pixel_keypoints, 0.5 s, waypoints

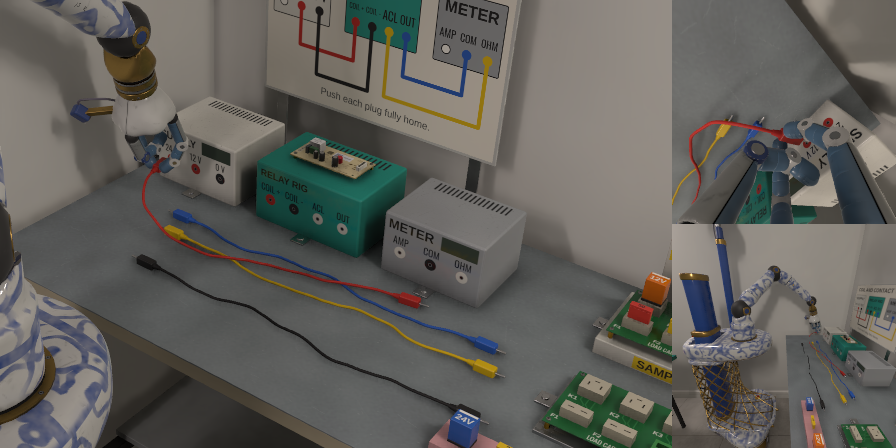R -273 -90 1612, 6 69 72, 42 -67 61, 17, tips 0 26 105, 11 2 142, -12 1 143. Base. Camera 863, 6 -85 -53

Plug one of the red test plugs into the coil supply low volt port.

R314337520329432521337419514t500500500i482498490m518499490 B500500500
